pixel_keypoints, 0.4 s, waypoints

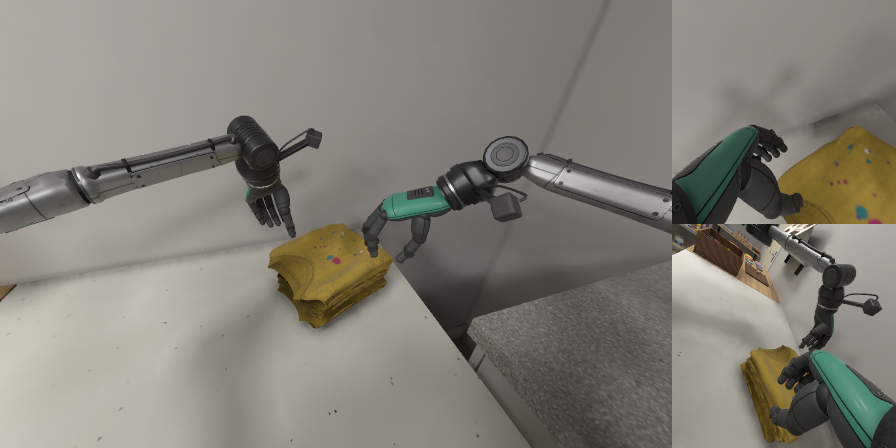R 92 51 452, -19 81 56, -96 -28 8, 32, tips 14 23 124, 21 70 126, 4 71 126, -13 71 122, -28 73 109. L -110 1 560, 24 84 49, 45 35 -82, 61, tips 15 -9 124, 21 -85 125, 4 -85 125, -13 -86 122, -27 -88 110. Base. Head -2 22. Camera 1270, 1 -85 -53

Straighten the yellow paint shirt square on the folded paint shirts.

R576456495565548498539537496t500500500i500500500m500500500r500500500l500500500 L434431520463513513446498513t500500500i500500500m500500500r500500500l500500500 B500500500
